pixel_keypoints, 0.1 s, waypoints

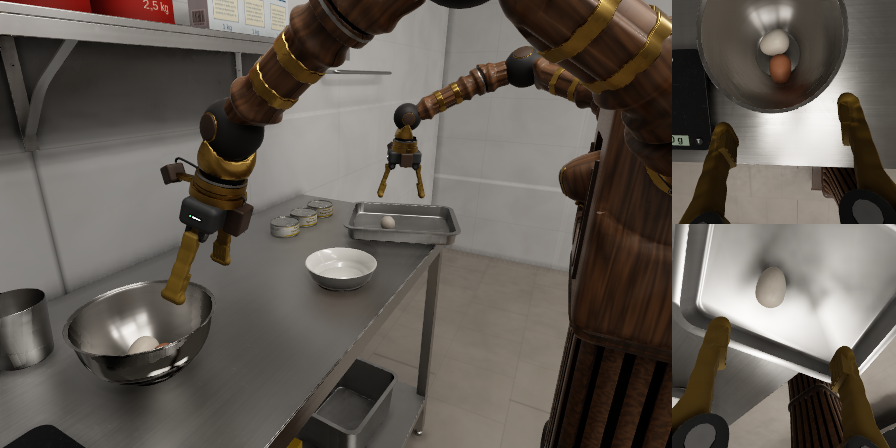R 183 -88 1162, -2 92 38, 100 2 1, 100. L -188 67 568, -32 85 41, 26 -33 90, 100. Camera 437, 1 -94 -34

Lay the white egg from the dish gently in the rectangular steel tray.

R573378484548442483591443483 L381457499385545499337604499
